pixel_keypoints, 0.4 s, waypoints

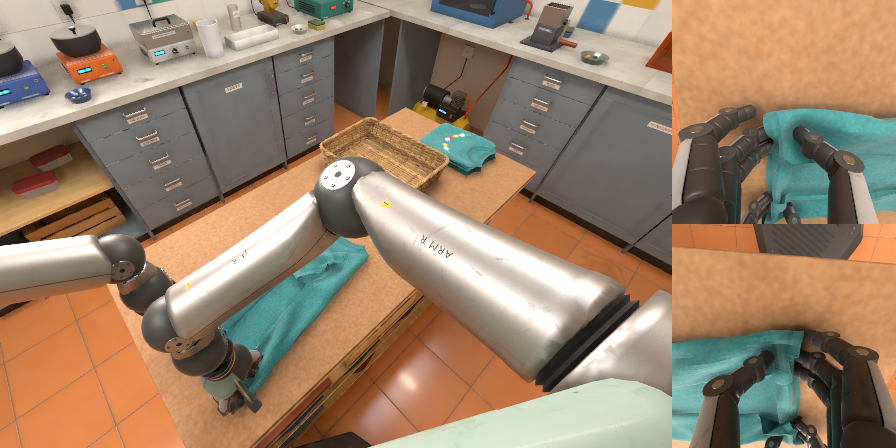R -192 325 645, 4 61 79, -62 63 -46, 21, tips 0 -21 145, 23 31 147, 0 19 146, -23 17 147. L -310 252 707, 4 61 79, 62 -63 47, 20, tips 0 19 145, 23 -40 146, 0 -19 147, -23 -17 147. Base. Camera 722, 0 -65 -76

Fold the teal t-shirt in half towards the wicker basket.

R392709511415721504407734520t500508500i500502500m500493500r500492500 L343632510371655505363668515t500493501i500498501m500509500r500508500 B500500500
